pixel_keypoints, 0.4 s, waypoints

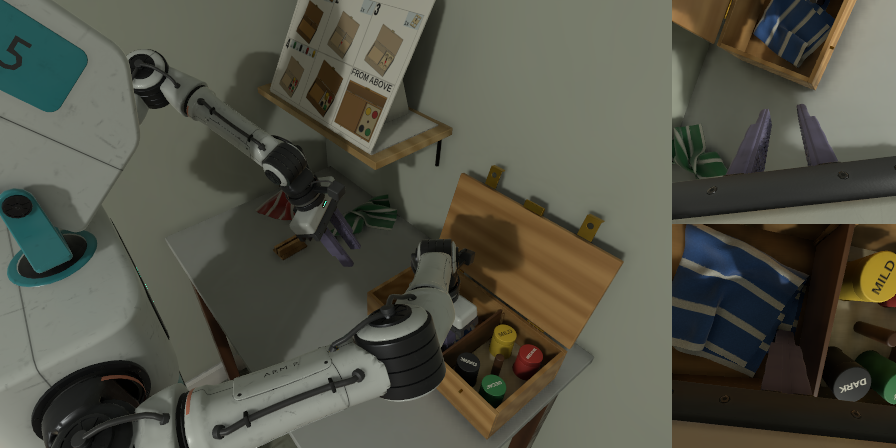R 227 256 913, 21 77 60, 57 40 -72, 0. L 30 61 949, 47 65 60, -35 76 -55, 35. Base. Camera 818, -5 -76 -64

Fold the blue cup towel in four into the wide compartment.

R604623495604677496611686496 L486486500 B500500500
